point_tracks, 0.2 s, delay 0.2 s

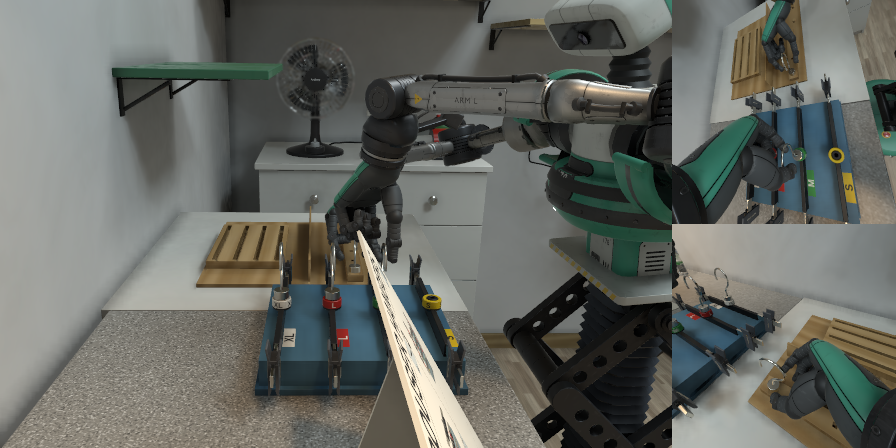R 31 54 1058, 14 95 -28, -96 6 -26, 20, tips 15 22 124, 15 71 126, 7 43 74, -10 40 66, -22 39 59. L 67 41 789, 16 99 0, 49 -8 -87, 9, tips 16 -30 124, 15 -64 125, 7 -44 73, -10 -41 65, -21 -39 58. Base. Camera 421, 2 -95 -30
0: (342.6, 191.9, 1.091)
1: (361.6, 250.7, 1.063)
2: (341.3, 252.3, 1.053)
3: (0.015, 0.022, 0.124)
4: (0.015, 0.071, 0.126)
5: (0.007, 0.043, 0.074)
6: (-0.010, 0.040, 0.066)
7: (-0.022, 0.039, 0.059)
10: (369.4, 168.0, 0.789)
11: (388.7, 252.2, 0.777)
12: (377.1, 252.8, 0.802)
13: (0.016, -0.030, 0.124)
14: (0.015, -0.064, 0.125)
15: (0.007, -0.044, 0.073)
16: (-0.010, -0.041, 0.065)
17: (-0.021, -0.039, 0.058)
base: (0.000, 0.000, 0.000)

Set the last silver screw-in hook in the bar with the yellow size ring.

0: (344.1, 202.0, 1.086)
1: (360.2, 261.7, 1.056)
2: (345.9, 262.9, 1.049)
3: (0.015, 0.030, 0.124)
4: (0.015, 0.061, 0.126)
5: (0.006, 0.043, 0.074)
7: (-0.021, 0.039, 0.059)
10: (362.1, 167.4, 0.780)
11: (391.6, 249.6, 0.777)
12: (373.7, 251.9, 0.799)
13: (0.015, -0.027, 0.124)
14: (0.015, -0.065, 0.125)
16: (-0.010, -0.041, 0.066)
17: (-0.021, -0.039, 0.059)
